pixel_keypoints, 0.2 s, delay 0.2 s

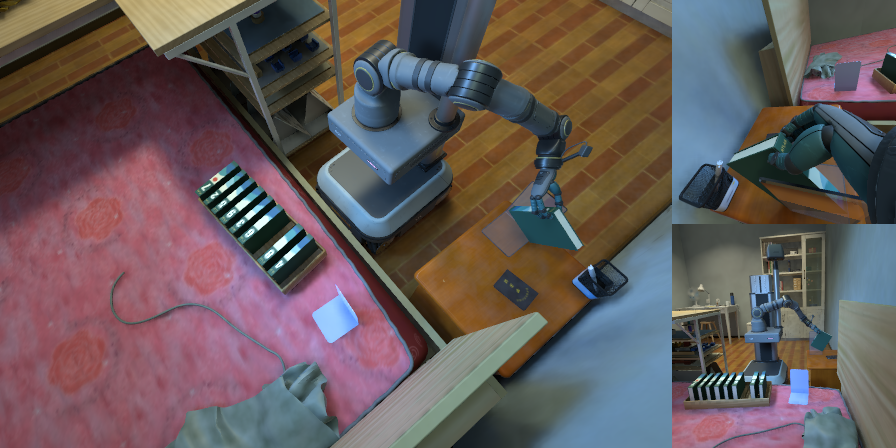R 579 -32 885, 56 80 21, -82 57 0, 18, tips 11 24 104, 16 54 105, 3 56 105. Base. Camera 1135, -8 -39 -92

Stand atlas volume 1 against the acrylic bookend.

R673407545696456545690463545t504525490i500484494m501490496
